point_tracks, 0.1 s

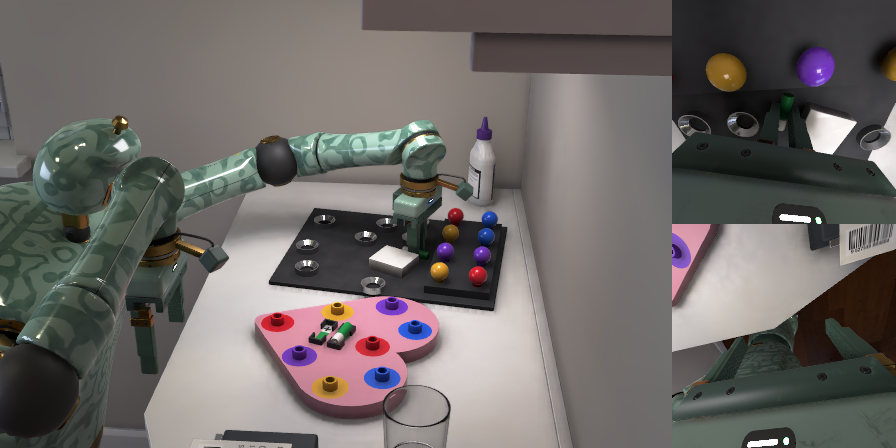R -225 148 1169, 1 90 44, -12 44 -89, 110. L 150 48 1674, 0 89 45, -51 39 -77, 13. Base. Camera 808, -1 -90 -44
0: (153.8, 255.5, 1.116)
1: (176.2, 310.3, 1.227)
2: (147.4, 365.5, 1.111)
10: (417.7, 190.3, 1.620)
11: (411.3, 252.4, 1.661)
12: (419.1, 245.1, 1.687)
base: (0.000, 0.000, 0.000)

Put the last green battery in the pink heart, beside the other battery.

0: (153.6, 255.5, 1.116)
1: (176.1, 310.3, 1.227)
2: (147.3, 365.5, 1.111)
10: (417.9, 186.8, 1.617)
11: (413.2, 247.7, 1.663)
12: (417.9, 243.2, 1.678)
